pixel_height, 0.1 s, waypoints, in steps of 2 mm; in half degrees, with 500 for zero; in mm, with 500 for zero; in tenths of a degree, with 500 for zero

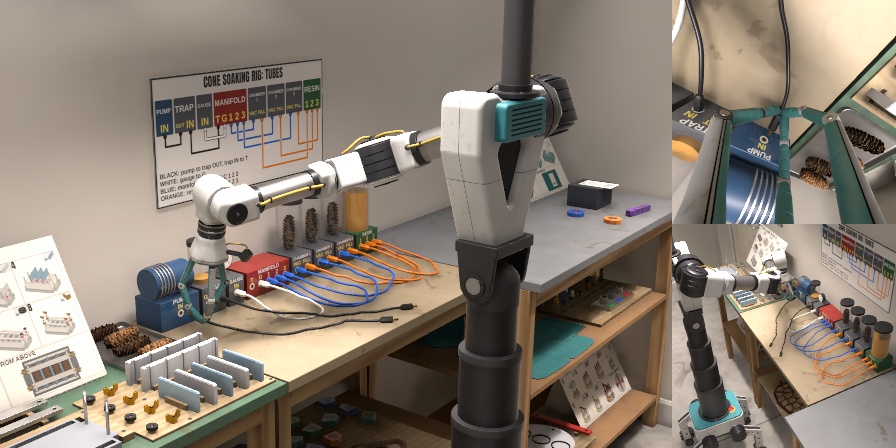R -296 746 1933, -15 98 11, -62 0 -79, 1, tips 0 -13 199, 2 1 199, -4 3 197. Base. Camera 1634, 0 26 96, 100 0 0

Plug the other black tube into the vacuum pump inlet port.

R199318442500500501524t500521492i472484485m520488490 B500499500
